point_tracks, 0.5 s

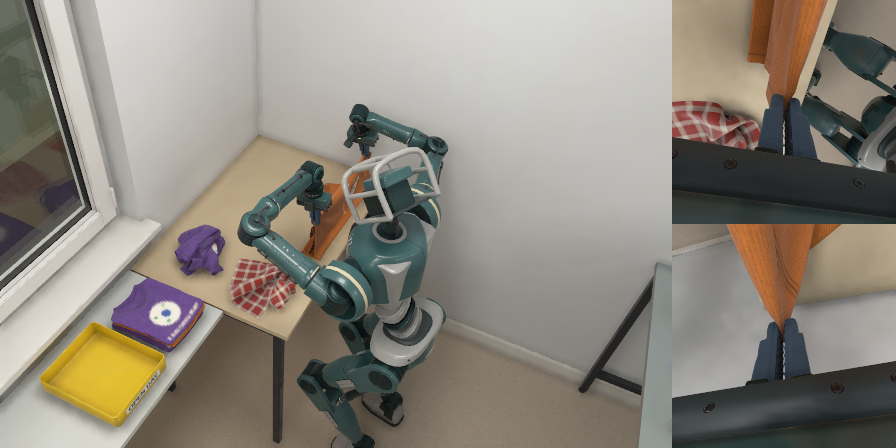R 114 -278 2391, 15 57 81, -90 -26 35, 4. L -69 -11 2101, 3 75 66, 91 25 -33, 4. Base. Camera 1649, 7 -71 -70
0: (360.9, 130.5, 2.294)
1: (367.2, 152.4, 2.387)
2: (361.5, 151.0, 2.395)
10: (312.8, 192.4, 2.021)
11: (318.0, 220.6, 2.097)
12: (311.6, 218.8, 2.105)
base: (0.000, 0.000, 0.000)

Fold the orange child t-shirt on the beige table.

0: (366.0, 130.1, 2.281)
1: (373.1, 152.1, 2.373)
2: (366.9, 150.7, 2.382)
10: (318.6, 192.0, 2.009)
11: (324.5, 220.6, 2.083)
12: (317.5, 218.8, 2.092)
